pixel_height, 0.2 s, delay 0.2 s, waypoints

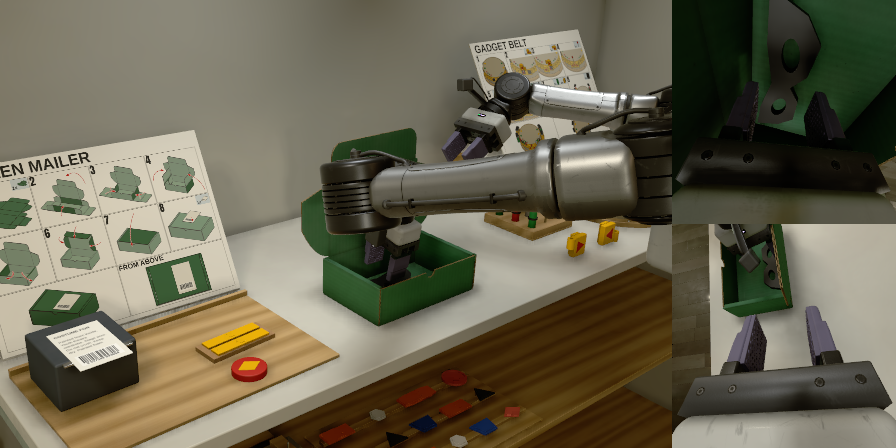R 252 471 1519, -64 56 -52, -62 3 79, 44. L 102 623 1333, -11 98 14, 62 17 -77, 50. Base. Camera 673, 1 38 93, 100 -2 0

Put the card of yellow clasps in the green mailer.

R459154201501500499500 L384240103499500500516 B500500500
